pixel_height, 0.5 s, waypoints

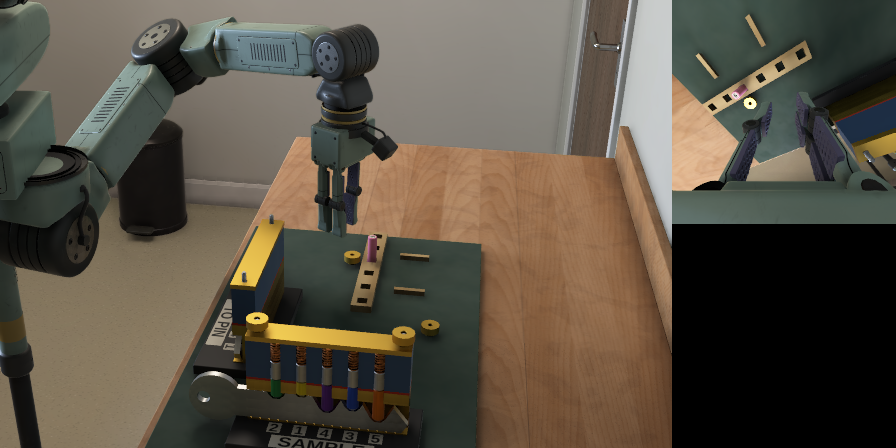R 18 616 1285, 0 100 0, -61 0 -79, 31. Base. Camera 744, 1 44 90, 100 -2 0

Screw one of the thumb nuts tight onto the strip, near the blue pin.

R352233062500476499500 B500500500
